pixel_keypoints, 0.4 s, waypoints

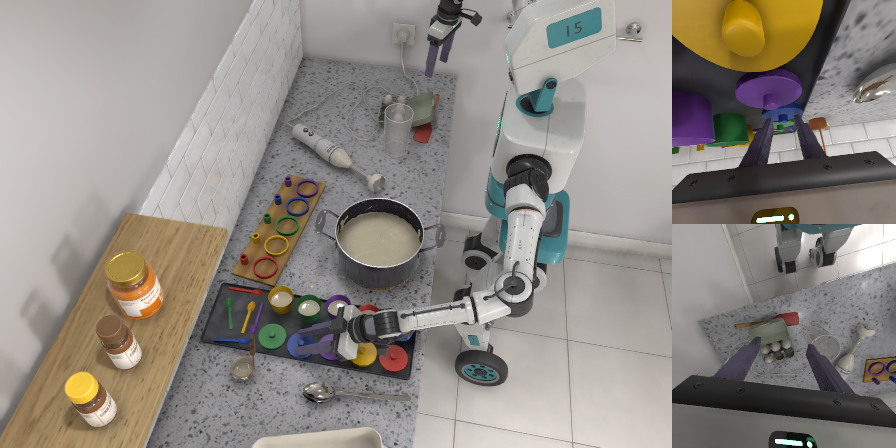R 317 -501 1863, -6 60 80, -58 63 -52, 85. L -87 306 1532, -81 27 52, -15 76 -63, 40. Base. Camera 2320, -1 -63 -77

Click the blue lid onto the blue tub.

R606214500607250500591275500 L503662500466678508467669492 B500500500
